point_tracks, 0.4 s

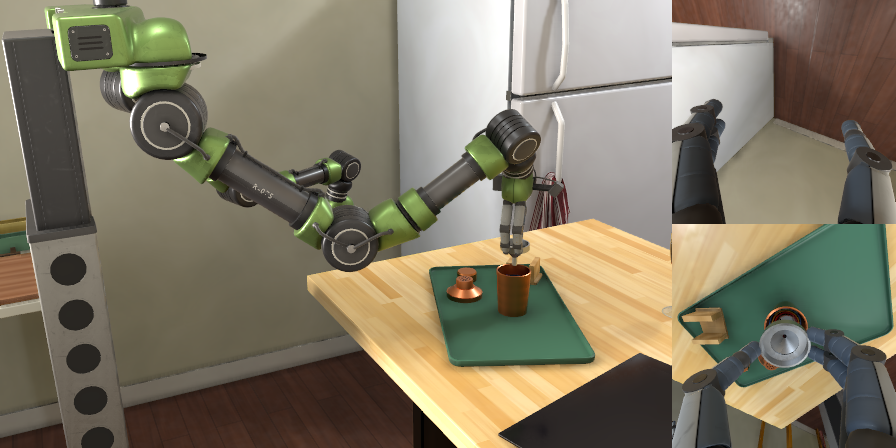R 350 33 1453, 4 94 33, -38 32 -87, 48, tips 0 -33 145, 12 32 146, -12 33 147. L 52 33 2224, 39 71 58, -82 56 -12, 126, tips 0 75 145, 12 -74 147, -12 -74 147. Base. Camera 1588, -4 -94 -33
0: (516.6, 180.8, 1.414)
1: (517.4, 234.0, 1.483)
2: (511.3, 246.0, 1.424)
3: (0.000, -0.033, 0.145)
4: (0.012, 0.032, 0.146)
5: (-0.012, 0.033, 0.147)
10: (336.6, 205.0, 2.154)
11: (332.3, 247.8, 2.215)
12: (372.3, 220.5, 2.233)
13: (0.000, 0.075, 0.145)
14: (0.012, -0.074, 0.147)
15: (-0.012, -0.074, 0.147)
base: (0.000, 0.000, 0.000)

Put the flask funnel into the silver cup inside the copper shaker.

0: (516.8, 181.8, 1.413)
1: (516.7, 236.4, 1.476)
2: (511.9, 245.7, 1.429)
3: (0.000, -0.023, 0.142)
4: (0.012, 0.023, 0.145)
5: (-0.012, 0.023, 0.145)
10: (336.6, 205.0, 2.154)
11: (332.2, 247.8, 2.215)
12: (372.3, 220.5, 2.233)
